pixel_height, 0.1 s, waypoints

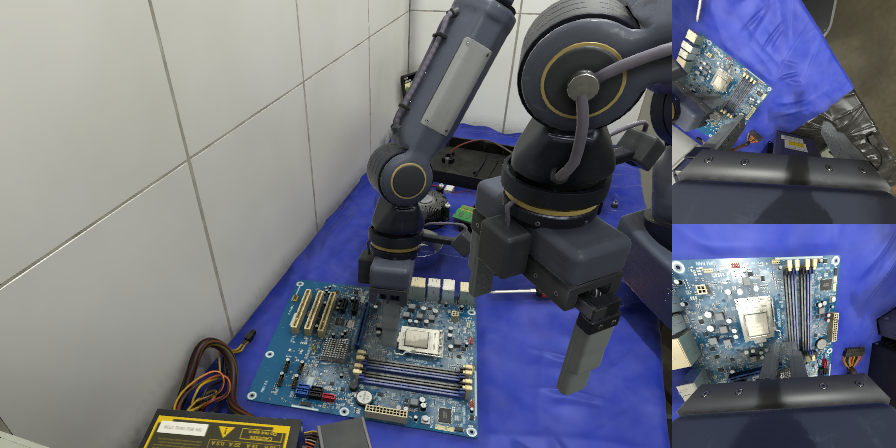R 48 501 472, -6 97 -25, -21 -26 -94, 12. L 143 315 301, 0 100 0, 35 0 -94, 110. Camera 546, -3 56 83, 100 5 0

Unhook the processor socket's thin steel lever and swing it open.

R389339031 L521324230500500500500
